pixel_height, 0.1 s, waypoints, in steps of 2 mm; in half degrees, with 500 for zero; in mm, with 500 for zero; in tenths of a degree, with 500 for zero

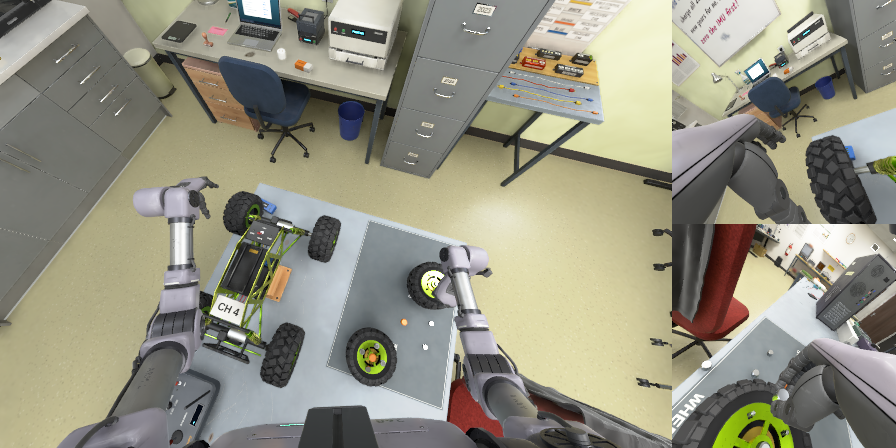R 397 883 50, 0 100 -1, -36 -1 -93, 10, tips 16 34 124, 22 59 125, 5 58 125, -12 43 56, -28 40 51. L -439 700 361, 0 100 0, 4 0 -100, 96, tips 15 12 123, 26 -105 124, 5 -106 125, -16 -106 122, -40 -102 103. Base. Camera 1773, 0 93 36, 100 0 0

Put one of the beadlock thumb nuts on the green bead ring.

R443291444501499500490t501515495i499492497m500493497r500500500l500499500 L209199536500500500500 B500500500
